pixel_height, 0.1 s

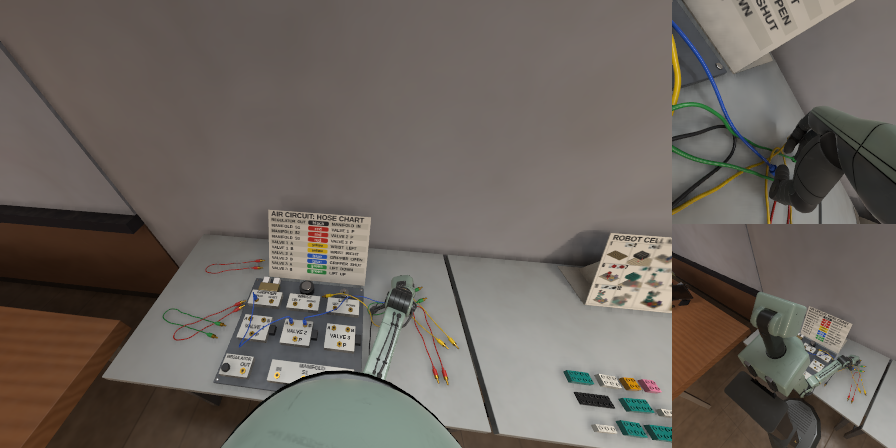R 275 865 465, 41 91 2, 8 -5 100, 11, tips 22 35 128, 23 78 130, 8 53 89, -13 48 79. Base. Head 3 44. Camera 889, 0 70 72, 100 0 0

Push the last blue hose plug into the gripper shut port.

R404297029t501500500i500501500m500500500r500500500
